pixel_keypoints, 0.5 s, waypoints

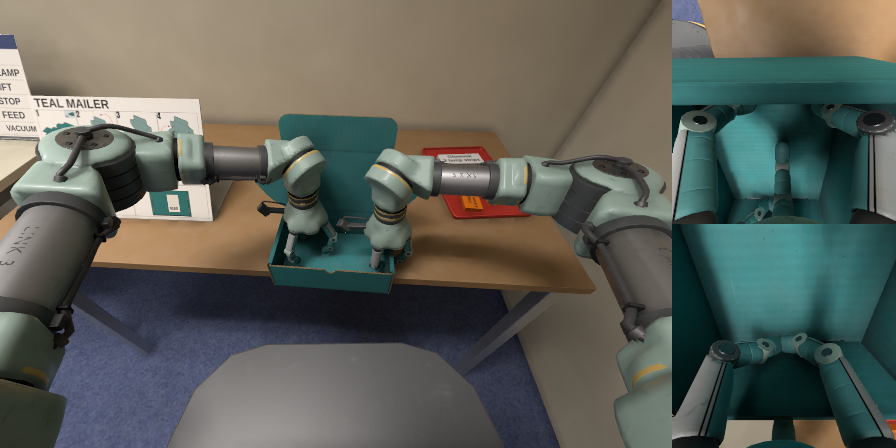R 112 84 628, 7 69 73, 59 -61 53, 3, tips 0 -9 143, 5 -1 145, -13 7 144. L -65 54 658, 0 68 73, -41 -67 62, 65, tips 0 41 146, 36 -20 148, -32 -21 147. Base. Head -1 47. Camera 1339, 0 -68 -73

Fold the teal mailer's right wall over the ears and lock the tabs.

R554466576546529558554512573t500519487i468485471m530484477 L476449566473487553485518565t500499500i499501499m498501499 B500500500
